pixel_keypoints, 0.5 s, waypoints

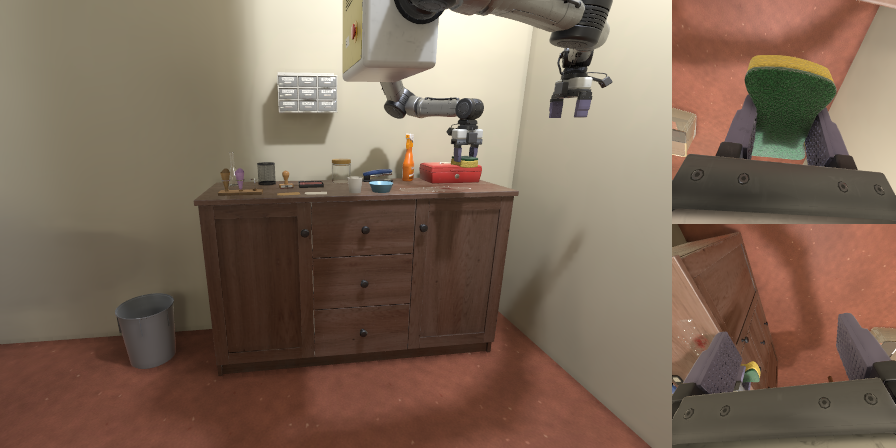R 740 -352 1118, 0 96 27, 15 27 -95, 94. L 474 -241 1288, 1 96 28, 99 -3 10, 46. Base. Camera 1067, 0 -96 -27

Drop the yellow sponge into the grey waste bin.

R736274500 L630350500633401499619401500 B401502483
